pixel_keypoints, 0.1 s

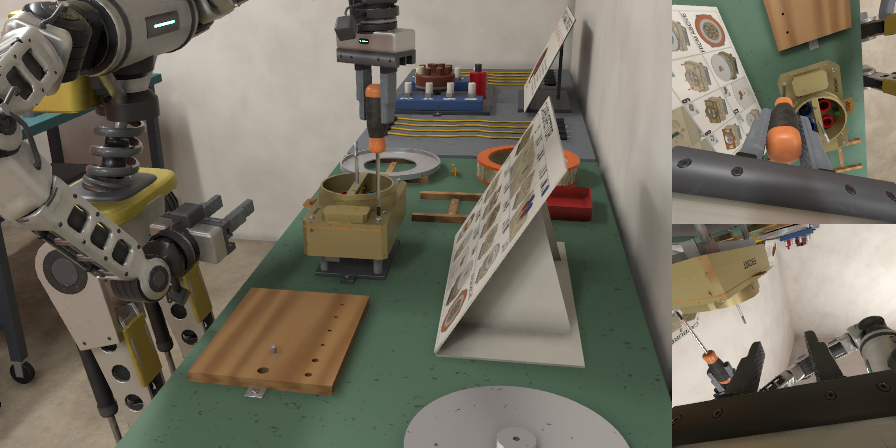R -160 -27 1144, 46 -47 75, -88 -13 46, 48. L 60 -164 1113, 4 93 36, -73 -22 65, 31. Base. Camera 529, -4 -93 -36

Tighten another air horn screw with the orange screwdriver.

R346530500413476500377468500 L538213501530336493550338510 B500500500
